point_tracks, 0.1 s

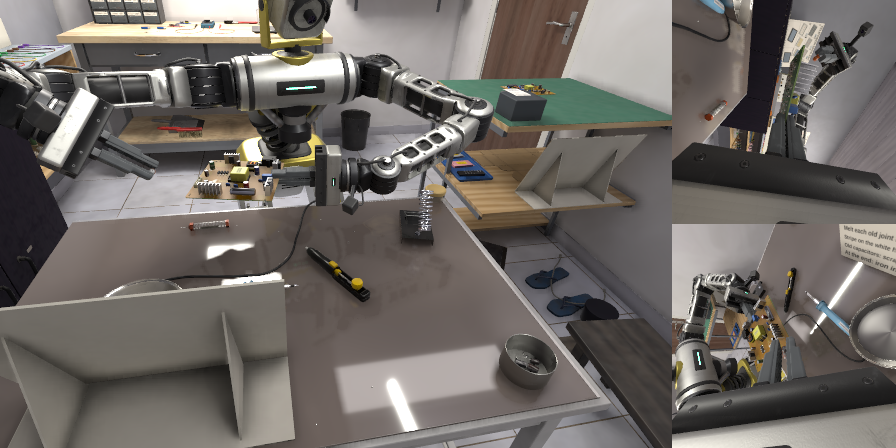R -291 -86 580, 71 40 58, -29 92 -27, 8. L -113 -91 728, -99 3 -10, 3 -82 -56, 1. Base. Camera 1242, 3 -82 -57
0: (56.3, 124.0, 0.510)
1: (149.3, 158.8, 0.583)
2: (141.4, 175.1, 0.576)
10: (338.4, 174.8, 0.740)
11: (276.3, 170.9, 0.722)
12: (276.8, 180.7, 0.734)
base: (0.000, 0.000, 0.000)

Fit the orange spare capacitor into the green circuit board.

0: (60.3, 120.8, 0.524)
1: (153.4, 148.1, 0.592)
2: (150.0, 159.3, 0.584)
10: (338.3, 174.8, 0.740)
11: (276.2, 171.0, 0.722)
12: (276.7, 180.3, 0.734)
